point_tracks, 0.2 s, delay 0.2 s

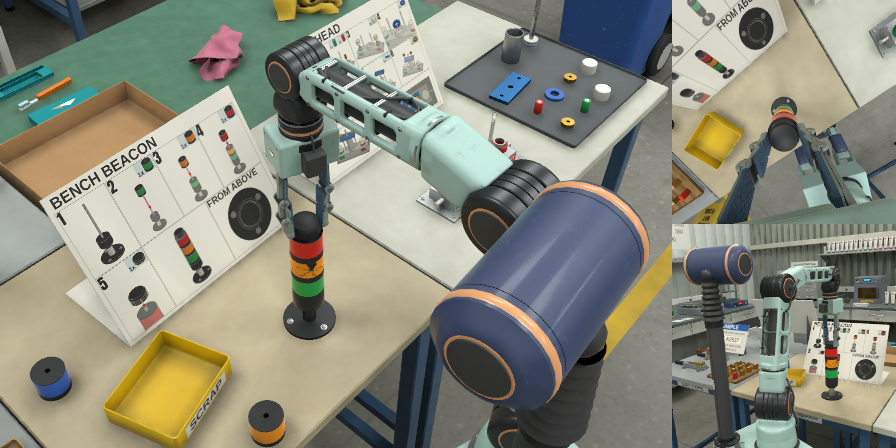R -49 -9 1202, 0 71 71, 89 -32 32, 46. Base. Camera 1100, 0 -71 -71
0: (301.5, 159.3, 1.117)
1: (285.1, 224.1, 1.191)
2: (322.7, 210.7, 1.212)
base: (0.000, 0.000, 0.000)

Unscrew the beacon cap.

0: (301.5, 157.7, 1.115)
1: (288.6, 222.7, 1.189)
2: (319.3, 209.4, 1.210)
